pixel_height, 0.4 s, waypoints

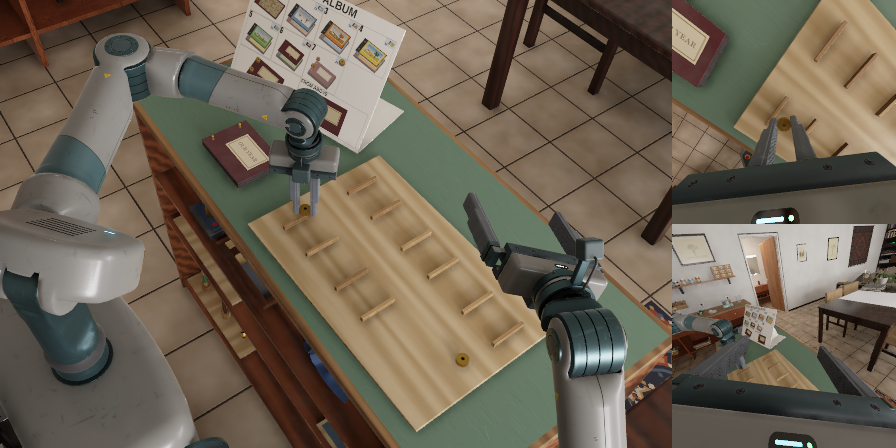R 278 751 617, -9 29 95, 96 28 0, 128. L -33 1088 901, 0 100 0, 99 0 -14, 24. Camera 1159, 2 78 62, 100 -3 0

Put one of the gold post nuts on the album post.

R514213408 L270157066500443500490
